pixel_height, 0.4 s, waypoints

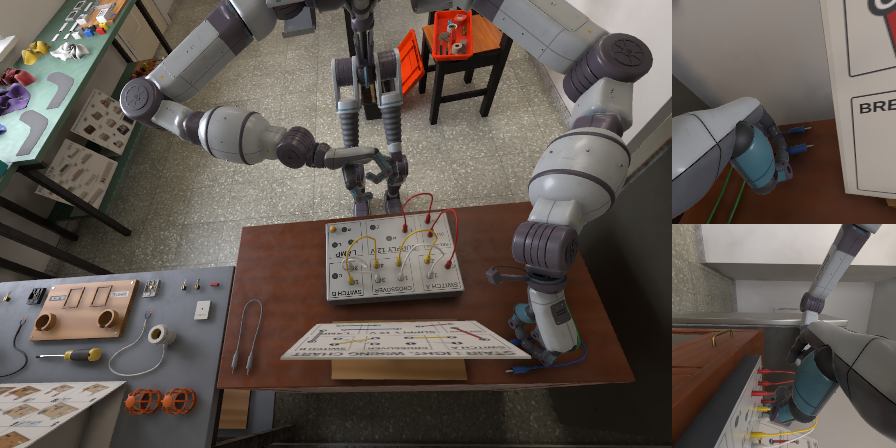R 15 671 466, 51 48 -71, 86 -25 44, 28, tips 24 25 133, 24 92 135, 9 54 93. L 296 779 110, -13 99 -8, -42 2 91, 0, tips 24 -46 133, 28 -64 136, 8 -55 86. Base. Camera 799, -14 86 49, 99 16 0

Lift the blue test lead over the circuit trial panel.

R382191127500500500501t501500500i500500500m500500500 L518333019501532493500t500497499i500504498 B500500500
